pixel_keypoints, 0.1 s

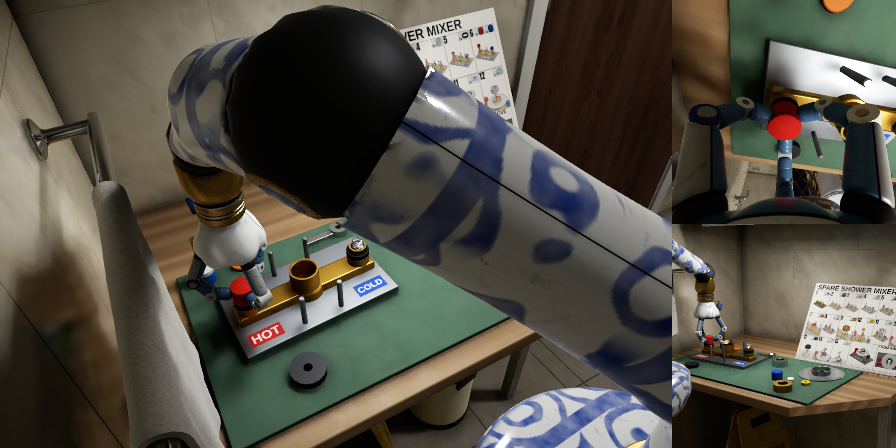R -130 101 676, 6 77 64, 98 -16 10, 29, tips 0 -23 132, 20 12 132, -19 12 131. Camera 566, -6 -77 -64

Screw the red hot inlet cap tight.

R391512498396608503420606494t500500500i498500500m500499500
